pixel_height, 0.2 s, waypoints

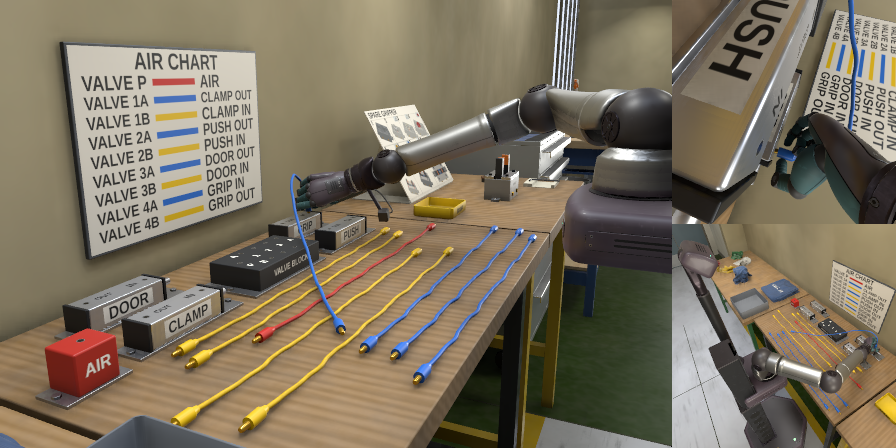R -79 308 1421, -54 45 71, -79 0 -61, 11, tips 17 29 107, 18 65 108, 6 43 74, -10 41 66, -21 39 63. Base. Camera 366, 0 24 97, 100 2 0

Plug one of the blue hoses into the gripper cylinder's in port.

R303205062503501502501t501500500i500500501m500499500r500500499l500500500
